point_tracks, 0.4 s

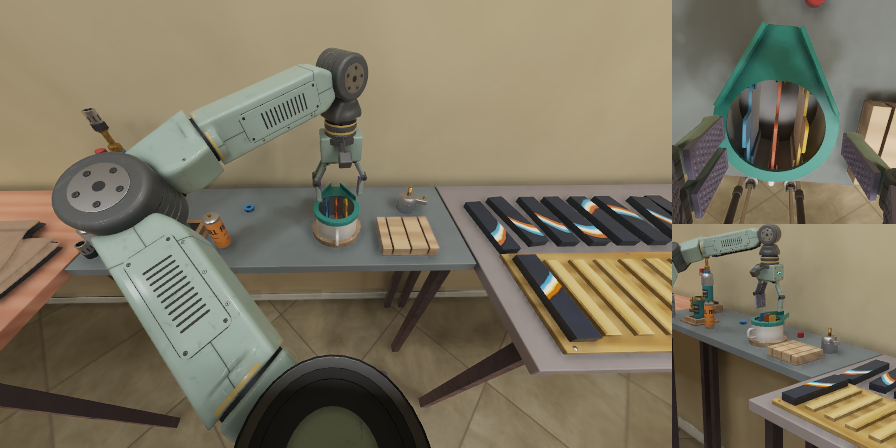R 9 -81 555, 0 70 71, 99 -8 8, 87. Camera 467, 0 -71 -71
0: (339.2, 144.2, 0.469)
1: (316.8, 191.8, 0.550)
2: (359.8, 189.0, 0.559)

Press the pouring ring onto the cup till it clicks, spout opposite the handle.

0: (335.8, 153.2, 0.476)
1: (311.9, 197.8, 0.560)
2: (359.2, 197.3, 0.562)
